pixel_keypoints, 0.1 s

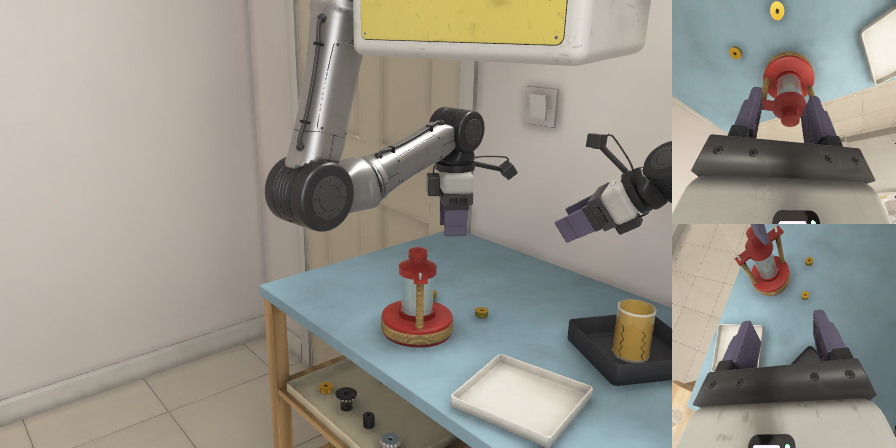R 389 -3 1063, -69 42 59, 51 -30 80, 66. L 213 0 1176, 3 94 33, -2 33 -94, 50. Base. Camera 598, -3 -94 -33

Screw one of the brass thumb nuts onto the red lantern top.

R804447500 L641410518641514519636495517 B500500500
